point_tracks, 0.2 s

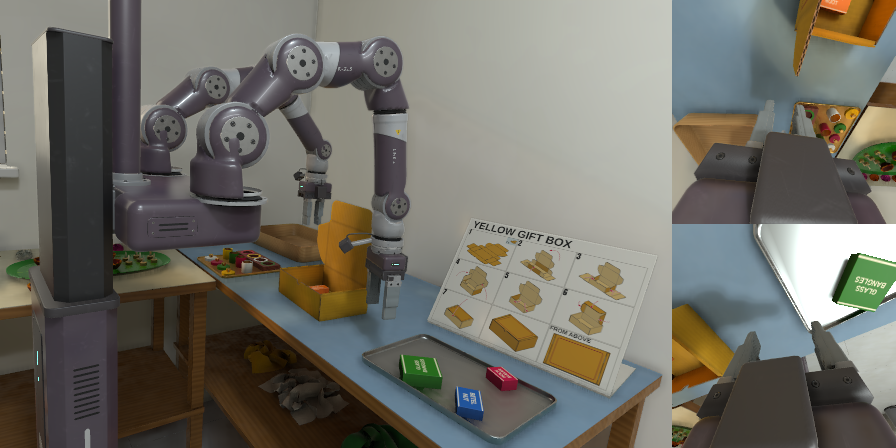R 96 176 949, -8 98 20, 32 21 -92, 75. L -76 -10 1391, -10 98 17, -84 1 -55, 29. Base. Camera 435, 9 -98 -18
0: (385.0, 251.0, 0.925)
1: (371.0, 296.5, 0.992)
2: (389.0, 313.4, 0.905)
10: (314.7, 182.0, 1.370)
11: (304.3, 219.7, 1.378)
12: (317.7, 219.7, 1.405)
base: (0.000, 0.000, 0.000)

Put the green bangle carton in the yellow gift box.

0: (401.5, 259.9, 0.875)
1: (388.2, 306.7, 0.948)
2: (403.2, 327.3, 0.848)
10: (314.6, 182.0, 1.370)
11: (304.3, 219.7, 1.378)
12: (317.6, 219.6, 1.405)
